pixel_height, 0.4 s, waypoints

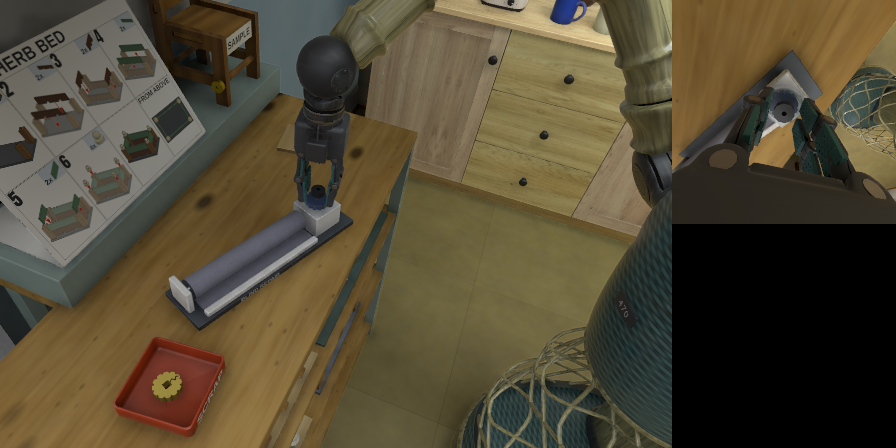R 14 590 670, 0 100 0, 98 0 -18, 36. Camera 686, 5 71 70, 100 -8 0

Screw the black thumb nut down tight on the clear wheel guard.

R318187095499397500500
